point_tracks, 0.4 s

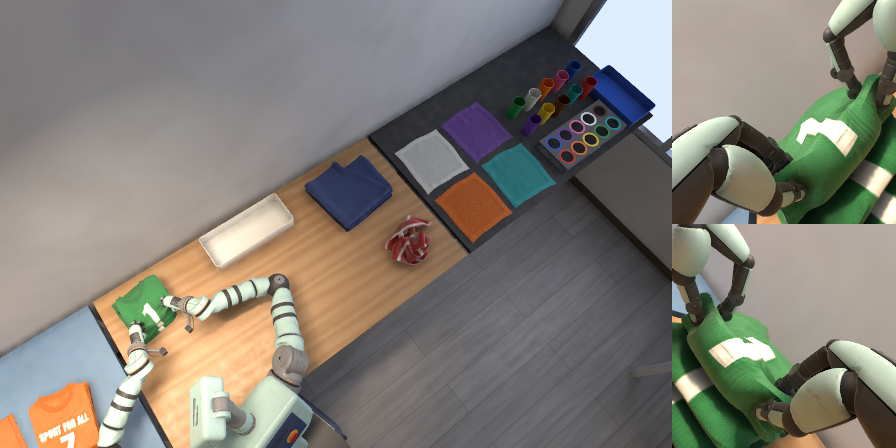R -634 309 1786, -47 29 83, -81 -51 -27, 5, tips 20 29 105, 18 48 107, 4 46 104. L -714 381 1749, -15 -2 99, 44 89 9, 4, tips 12 -30 104, 18 -46 105, 3 -47 105. Base. Camera 2662, 5 -39 -92
0: (172.2, 300.0, 1.686)
1: (169.5, 306.6, 1.790)
2: (163.4, 303.5, 1.783)
3: (0.020, 0.029, 0.105)
4: (0.018, 0.048, 0.107)
5: (0.004, 0.046, 0.104)
10: (132.6, 334.6, 1.630)
11: (142.9, 329.1, 1.750)
12: (139.7, 323.4, 1.748)
13: (0.012, -0.030, 0.104)
14: (0.018, -0.046, 0.105)
15: (0.003, -0.047, 0.105)
base: (0.000, 0.000, 0.000)

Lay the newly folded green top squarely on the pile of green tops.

0: (173.6, 300.6, 1.688)
1: (176.4, 310.0, 1.798)
2: (159.2, 301.3, 1.778)
3: (0.012, 0.008, 0.104)
4: (0.018, 0.070, 0.105)
5: (0.004, 0.069, 0.105)
10: (133.2, 335.9, 1.631)
11: (146.4, 335.9, 1.753)
12: (137.3, 319.1, 1.747)
13: (0.013, -0.008, 0.104)
14: (0.017, -0.070, 0.105)
15: (0.003, -0.070, 0.105)
